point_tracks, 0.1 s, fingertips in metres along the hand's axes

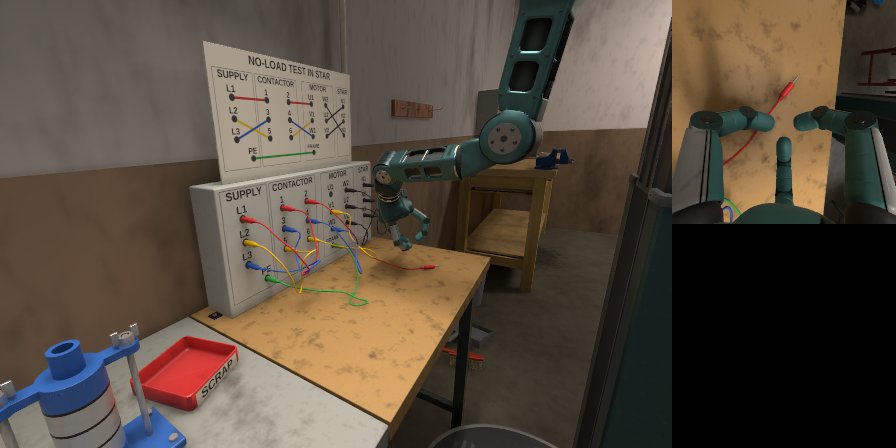R 213 56 876, 49 84 24, 41 3 -91, 25, tips 0 -21 136, 18 10 137, -18 10 136. Base. Camera 381, -4 -96 -27
0: (392.1, 206.8, 0.847)
1: (406.4, 242.6, 0.897)
2: (416.6, 243.9, 0.856)
3 thumb: (0.000, -0.021, 0.136)
4 index: (0.018, 0.010, 0.137)
5 middle: (-0.018, 0.010, 0.136)
base: (0.000, 0.000, 0.000)

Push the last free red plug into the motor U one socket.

0: (391.4, 215.1, 0.848)
1: (407.2, 248.7, 0.902)
2: (418.7, 249.2, 0.863)
5 middle: (-0.018, 0.011, 0.136)
